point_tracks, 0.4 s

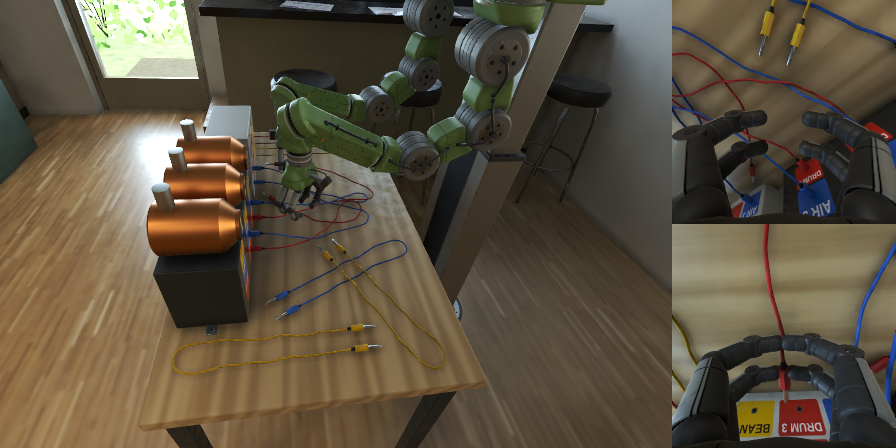R -171 -197 1176, -9 75 66, 11 66 -74, 0, tips 18 -7 129, 18 5 130, -18 11 129, -18 -12 129. L -94 -36 905, -5 75 66, -57 52 -64, 33, tips 18 25 131, 18 -25 130, -18 -25 131, -18 25 131. Base. Camera 672, 6 -75 -66
0: (285.4, 133.8, 1.097)
1: (285.4, 164.2, 1.184)
2: (285.5, 167.4, 1.169)
3: (0.018, -0.007, 0.129)
4: (0.018, 0.005, 0.130)
5: (-0.018, 0.011, 0.129)
6: (-0.018, -0.012, 0.129)
10: (298.7, 170.7, 0.826)
11: (293.1, 214.4, 0.888)
12: (306.0, 204.5, 0.922)
13: (0.018, 0.025, 0.131)
14: (0.018, -0.025, 0.130)
15: (-0.018, -0.025, 0.131)
16: (-0.018, 0.025, 0.131)
base: (0.000, 0.000, 0.000)

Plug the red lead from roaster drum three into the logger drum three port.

0: (279.0, 140.5, 1.090)
1: (279.5, 170.7, 1.176)
2: (279.5, 173.9, 1.161)
3: (0.018, 0.013, 0.113)
4: (0.018, -0.025, 0.102)
5: (-0.018, -0.018, 0.105)
6: (-0.018, 0.018, 0.105)
10: (298.6, 170.8, 0.827)
11: (293.0, 214.5, 0.888)
12: (305.9, 204.5, 0.922)
15: (-0.018, -0.026, 0.130)
